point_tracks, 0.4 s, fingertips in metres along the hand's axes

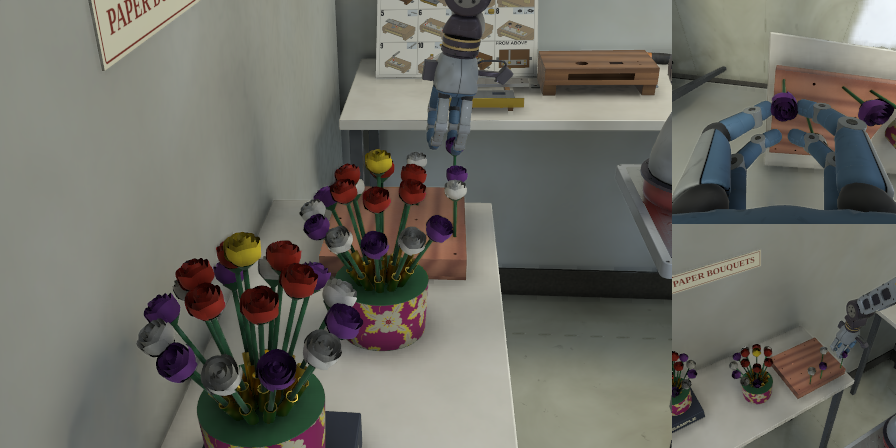R 181 -139 1277, -10 88 46, 2 47 -88, 24, tips 18 -19 146, 18 21 146, -18 12 143, -18 -11 143. Camera 575, -5 -88 -47
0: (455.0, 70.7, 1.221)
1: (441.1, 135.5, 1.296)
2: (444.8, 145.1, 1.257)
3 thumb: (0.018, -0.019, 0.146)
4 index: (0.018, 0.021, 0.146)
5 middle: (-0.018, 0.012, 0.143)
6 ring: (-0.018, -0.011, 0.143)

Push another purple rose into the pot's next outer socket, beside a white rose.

0: (449.8, 37.3, 1.183)
1: (437.8, 108.6, 1.248)
2: (439.2, 113.9, 1.222)
3 thumb: (0.018, -0.016, 0.146)
4 index: (0.018, 0.016, 0.145)
5 middle: (-0.018, 0.018, 0.146)
6 ring: (-0.018, -0.017, 0.146)
